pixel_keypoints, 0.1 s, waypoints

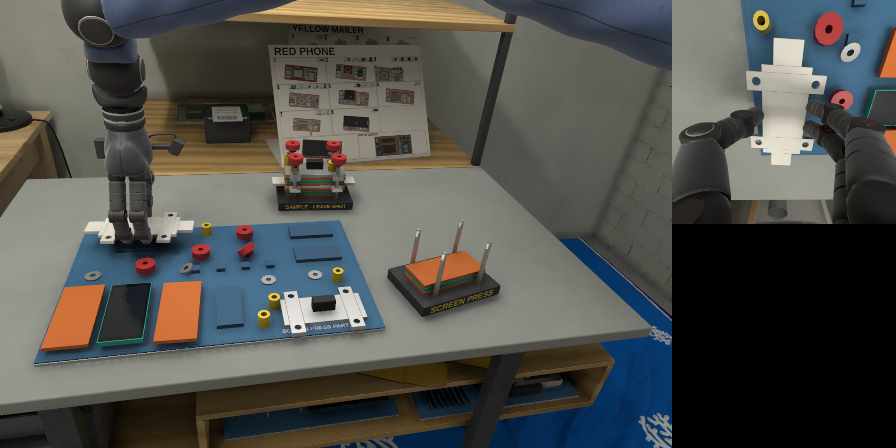R -343 -5 850, -8 85 53, 13 53 -84, 53, tips 0 -38 176, 15 37 178, -15 37 178. Base. Camera 522, 7 -85 -52

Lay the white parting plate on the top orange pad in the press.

R294377481307462476301487489t500512498i500491498m500490498 B500500500
